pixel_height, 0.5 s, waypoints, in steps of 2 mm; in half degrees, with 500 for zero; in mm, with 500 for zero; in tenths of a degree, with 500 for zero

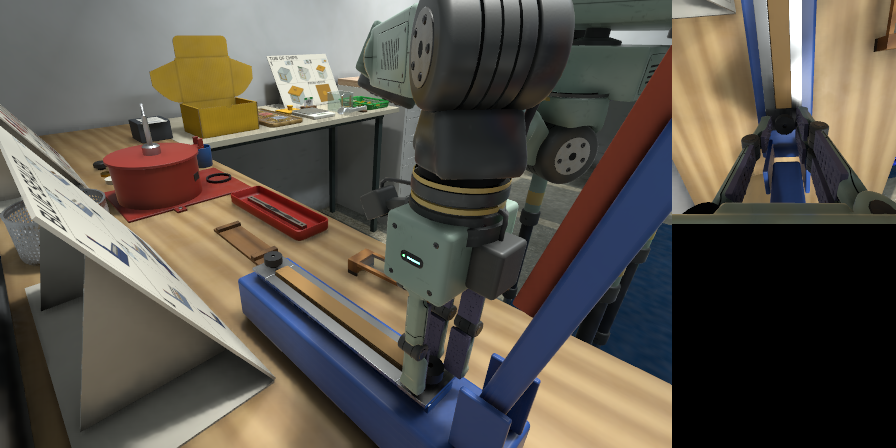R 83 252 233, 0 100 0, 78 0 63, 30. Base. Camera 1161, 0 46 89, 100 0 0

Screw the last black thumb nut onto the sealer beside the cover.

R431357455500365500501 B500500500
